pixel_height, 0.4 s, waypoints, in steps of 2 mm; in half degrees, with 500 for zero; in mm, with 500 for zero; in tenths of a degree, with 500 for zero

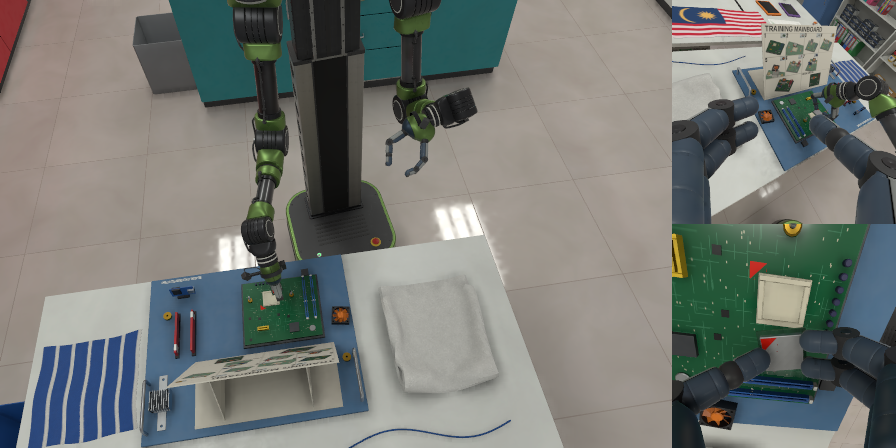R -225 1406 713, 1 100 0, -35 0 93, 21, tips 0 -19 129, 12 20 131, -12 20 131. L 144 1047 893, -47 45 -75, -88 -23 41, 42, tips 0 30 145, 12 -29 147, -12 -29 147. Base. Camera 2247, -2 83 56, 100 3 0

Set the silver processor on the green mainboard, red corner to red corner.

R268293409499526501485t500510495i500492497m500492497 L399165600500500500501t500501500i500500500m500500500
